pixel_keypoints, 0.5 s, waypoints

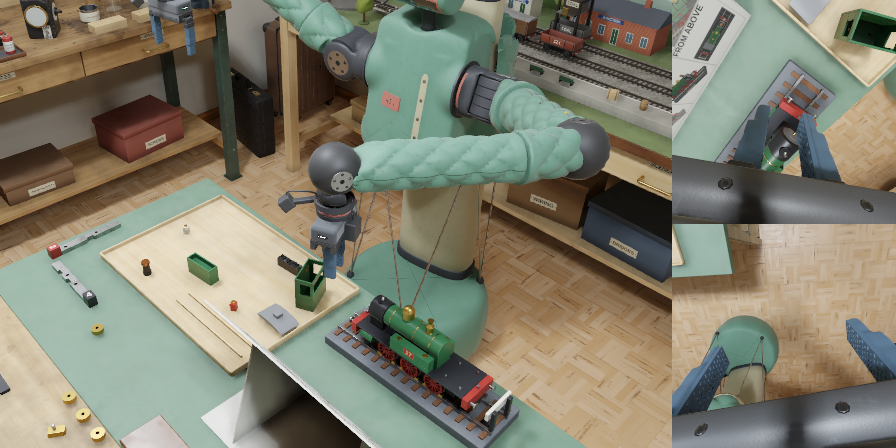R -411 -459 1810, 0 80 60, -79 -37 49, 110. L -3 76 1290, -1 80 60, 36 -56 75, 27. Base. Camera 1047, 1 -80 -60

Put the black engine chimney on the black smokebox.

R333162500 L438463544438526545442555538 B500500500
